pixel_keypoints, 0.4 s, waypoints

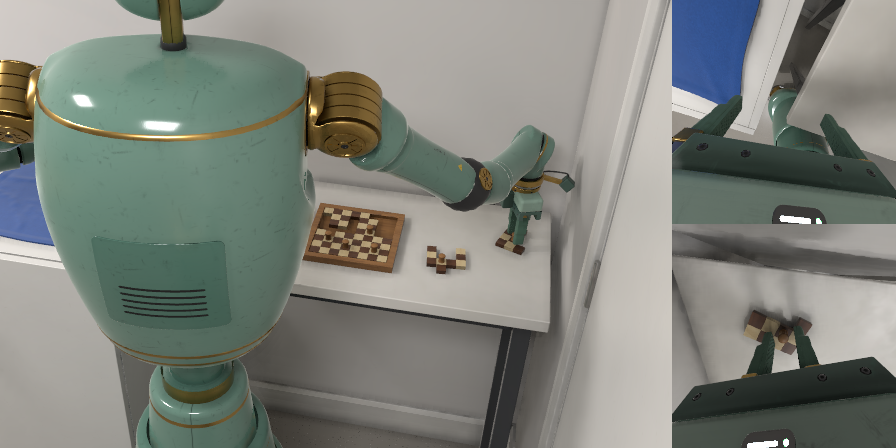R 378 20 1838, -3 81 59, 14 59 -80, 28. L -413 -24 1785, -3 81 59, 100 4 -1, 110. Base. Camera 1119, 3 -81 -59

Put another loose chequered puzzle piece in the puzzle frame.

R685445502674504502681525502 L292407500
